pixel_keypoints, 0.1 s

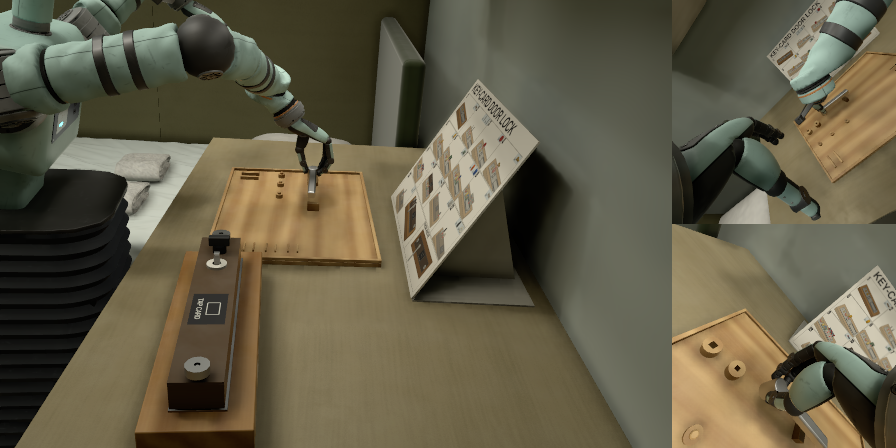R -46 -116 1317, -6 91 41, 100 4 5, 14, tips 13 24 104, 21 50 105, 4 51 105. L -259 -343 1306, -5 91 42, -99 0 -12, 81, tips 13 10 103, 18 -89 104, 3 -90 105. Base. Camera 1327, 5 -91 -41

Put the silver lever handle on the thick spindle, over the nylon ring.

R479331492471415492480416491t502520493i498490496m500490496 L373162500351252500400254500 B500500500
